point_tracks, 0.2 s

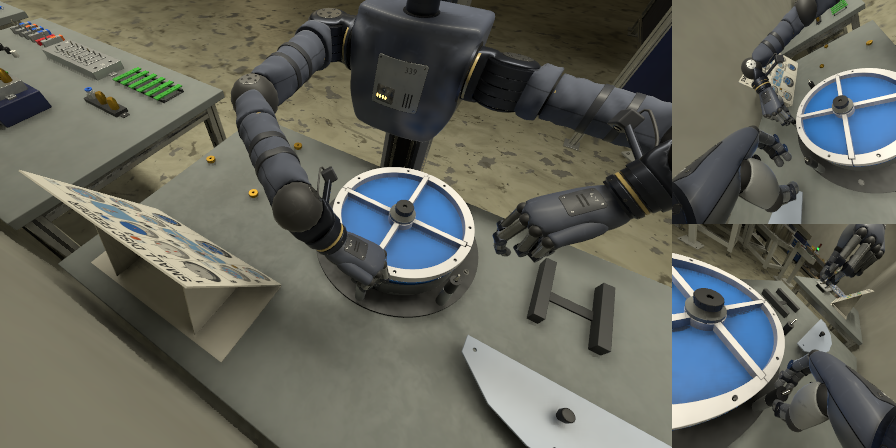R 52 100 593, 2 59 81, 97 20 -17, 13, tips 15 33 123, 24 62 125, 6 61 125, -10 43 56, -22 42 51. L 289 33 478, -2 60 80, 100 2 1, 29, tips 15 -25 124, 23 -69 126, 6 -68 125, -10 -40 66, -21 -39 59. Base. Camera 641, 1 -60 -80
0: (365.4, 240.7, 0.496)
1: (353.2, 272.1, 0.596)
2: (369.9, 276.0, 0.590)
3: (0.015, 0.033, 0.123)
4: (0.024, 0.062, 0.125)
5: (0.006, 0.061, 0.125)
6: (-0.010, 0.043, 0.056)
7: (-0.022, 0.042, 0.051)
10: (565.8, 191.8, 0.383)
11: (533.7, 244.4, 0.478)
12: (502.8, 243.8, 0.478)
13: (0.015, -0.025, 0.124)
14: (0.023, -0.069, 0.126)
15: (0.006, -0.068, 0.125)
16: (-0.010, -0.040, 0.066)
17: (-0.021, -0.039, 0.059)
base: (0.000, 0.000, 0.000)

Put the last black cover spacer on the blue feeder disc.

0: (365.4, 241.1, 0.497)
1: (356.4, 273.1, 0.595)
2: (366.5, 275.5, 0.592)
3: (0.016, 0.040, 0.122)
4: (0.023, 0.058, 0.124)
5: (0.006, 0.058, 0.123)
6: (-0.011, 0.044, 0.055)
7: (-0.021, 0.042, 0.051)
10: (565.5, 191.9, 0.383)
11: (533.5, 244.4, 0.479)
12: (502.6, 243.8, 0.478)
13: (0.015, -0.024, 0.124)
15: (0.006, -0.069, 0.125)
16: (-0.010, -0.041, 0.065)
